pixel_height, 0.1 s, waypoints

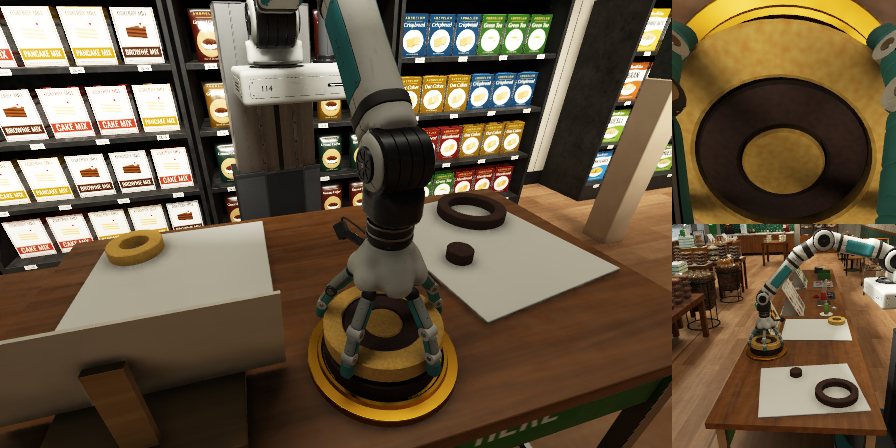R 64 369 357, 0 100 0, 96 0 -29, 158, tips 0 -95 143, 88 -30 144, 55 75 145, -56 76 144, -89 -29 145. Base. Camera 431, -1 48 87, 100 1 0

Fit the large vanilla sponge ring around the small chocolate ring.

R381325057500500500498t500504502i495502502m496496502r504495503l504502502 B500500500
